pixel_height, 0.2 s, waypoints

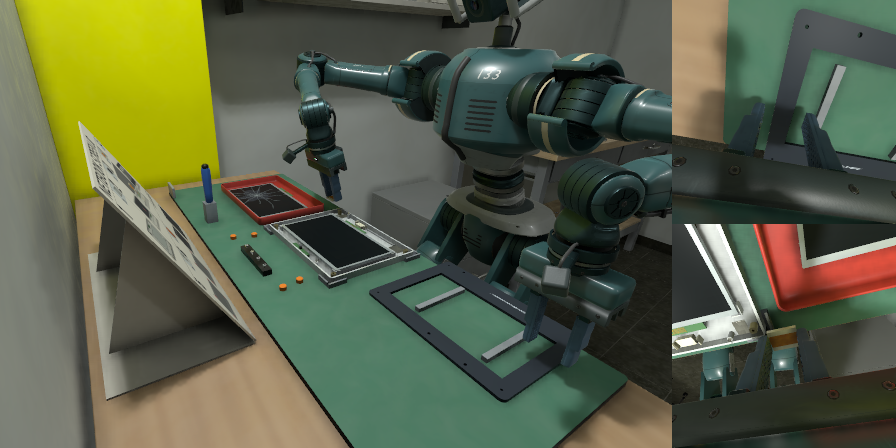R -1 335 929, 22 97 14, -54 0 84, 29. L 285 342 394, 0 100 0, -54 0 84, 42. Base. Camera 392, 1 41 91, 100 -2 0

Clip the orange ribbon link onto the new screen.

R341198061500500500473 L549343050 B500500500
